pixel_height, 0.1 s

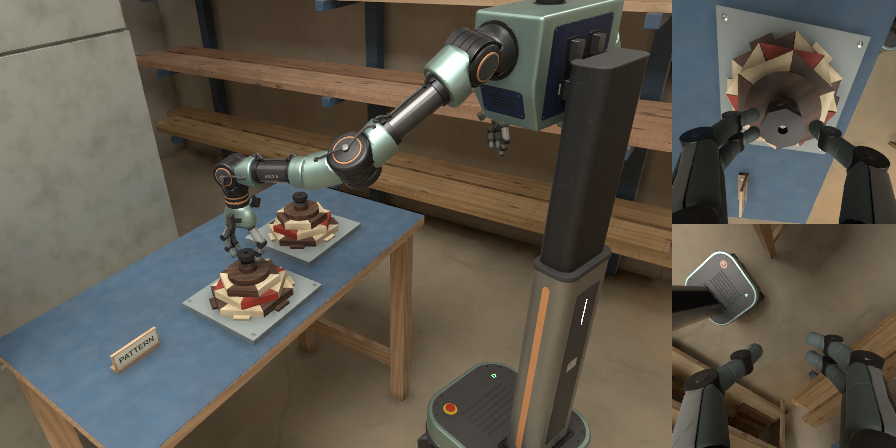R 517 700 1681, 0 100 0, -12 0 99, 48, tips 0 -33 146, 12 32 147, -12 32 147. L -274 734 1141, 0 100 0, 87 0 -50, 54, tips 0 37 145, 12 -35 146, -12 -34 146. Base. Camera 883, -3 50 87, 100 6 0

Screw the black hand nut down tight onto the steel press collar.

R497147182500500500501t500501500i500500500m500500500 L245252149500443500501t500500500i500499500m500499500 B500500500
